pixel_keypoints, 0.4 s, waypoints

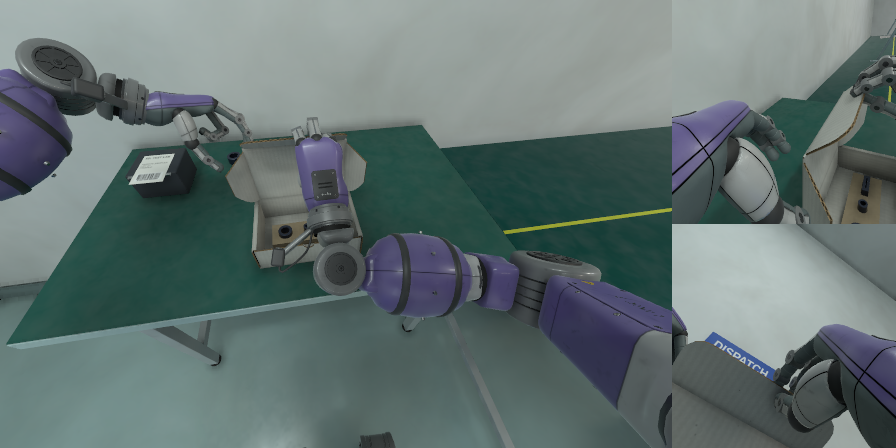R -50 -138 411, -18 -64 75, -2 -76 -65, 0, tips 16 47 120, 26 58 125, 5 58 125, -10 43 56. L -196 -137 458, 49 66 57, -57 74 -36, 61, tips 15 -9 124, 24 -84 125, 7 -85 125, -10 -40 66. Base. Camera 458, 0 -64 -77

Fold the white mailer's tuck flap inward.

R481459556472411544471396546t503522488i494480490m501481489r500500500 L341298502379413499412370504t500500500i500501500m500501500r500500500 B500500500
